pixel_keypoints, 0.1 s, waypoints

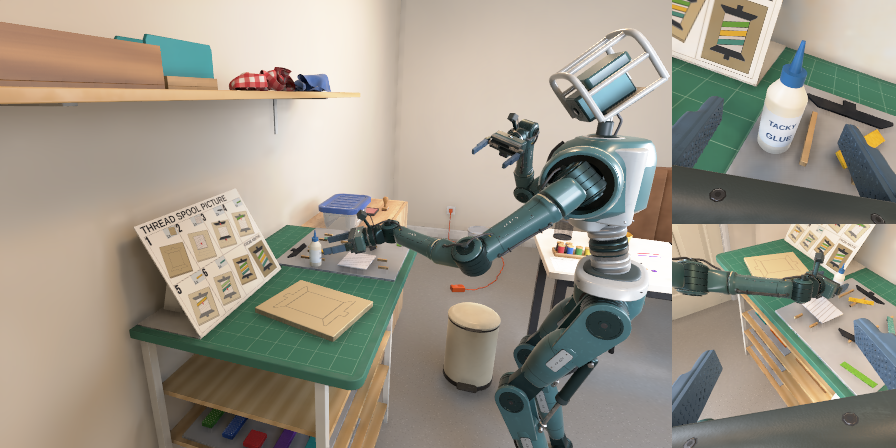R 523 -227 1354, -77 54 -34, -62 -50 61, 110. L -21 70 1314, -96 22 20, 12 -31 94, 96. Base. Camera 550, 0 -95 -31

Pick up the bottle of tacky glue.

R674375500 L520524507487527498482542516
